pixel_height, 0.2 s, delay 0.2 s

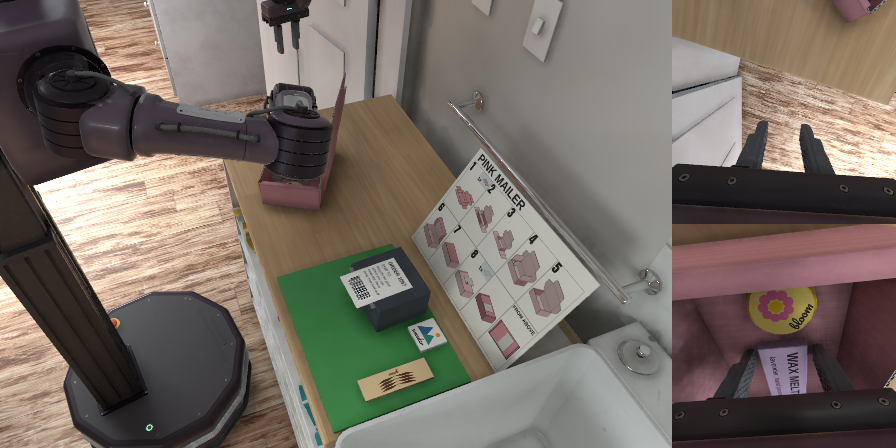R -90 867 961, 6 94 34, -98 0 18, 61. L -124 707 1272, 1 100 -5, -84 -2 -54, 34. Base. Camera 885, 0 74 67, 100 0 0

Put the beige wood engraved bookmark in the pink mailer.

R297166040498500500502 L287045178 B500500500
